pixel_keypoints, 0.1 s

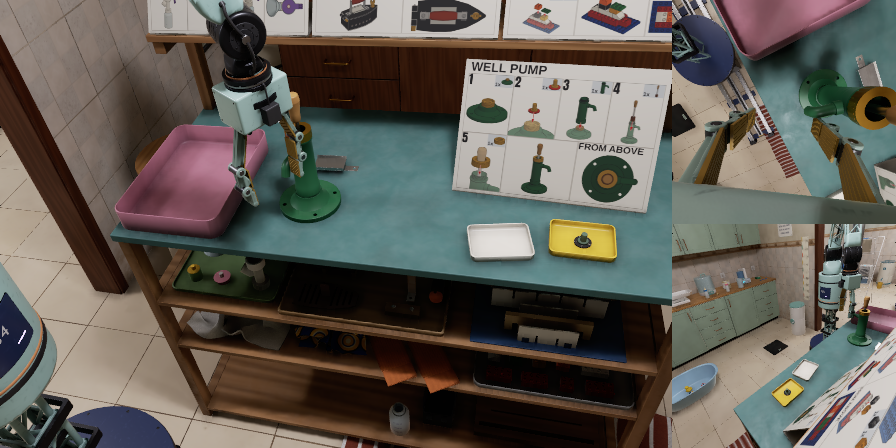R -130 -90 1258, 12 72 68, 73 -53 43, 110. Base. Camera 935, -11 -73 -67

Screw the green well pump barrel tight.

R405355522393446520439405519 B500500500
